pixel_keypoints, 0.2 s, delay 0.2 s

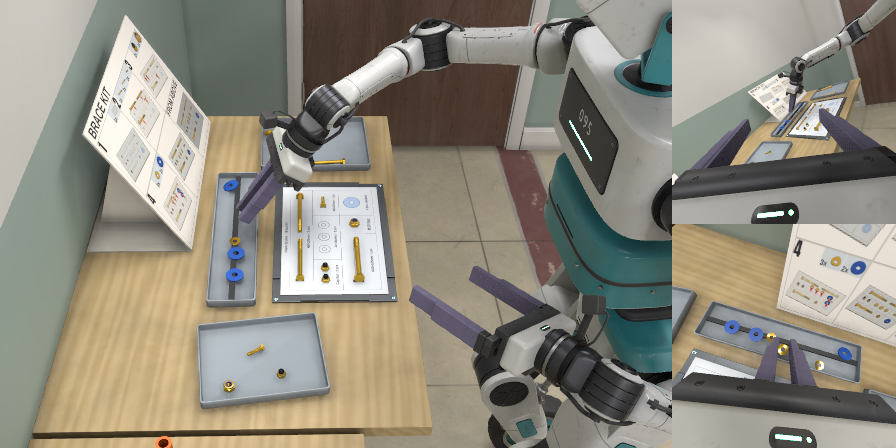R -167 -24 1472, -59 68 43, -22 -65 73, 19. L 162 88 1122, -68 -44 59, 70 -15 69, 128. Camera 1017, 2 -75 -66

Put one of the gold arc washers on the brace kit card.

R448409499412483504410472495
